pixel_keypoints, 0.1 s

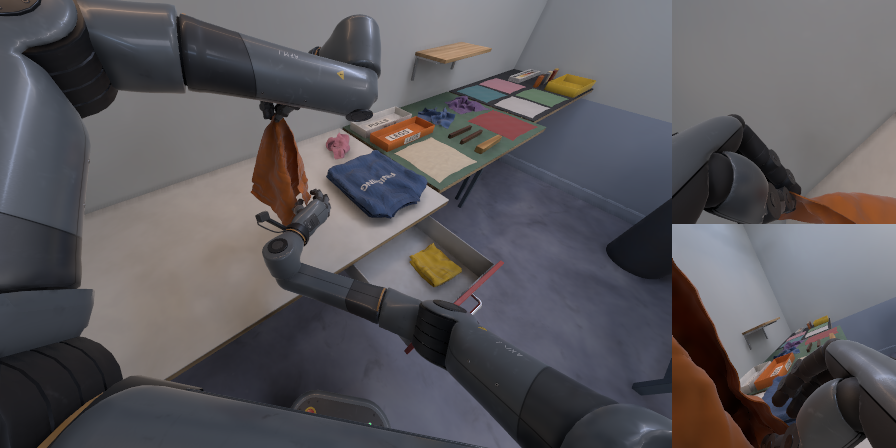R -83 -73 669, -26 -44 86, 89 -45 3, 26, tips 17 26 124, 25 68 125, 6 68 125, -14 68 121. L -128 -242 505, -53 56 64, 64 75 -13, 0, tips 15 -45 123, 24 -52 125, 6 -52 124, -13 -48 121. Base. Head 9 49. Camera 1437, 0 -66 -75

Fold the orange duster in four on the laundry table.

R478486500465466500477457500t500504500i500495500m500495500r500495500 L465253500t508464480i498525488m500512494r500499500 B500500500
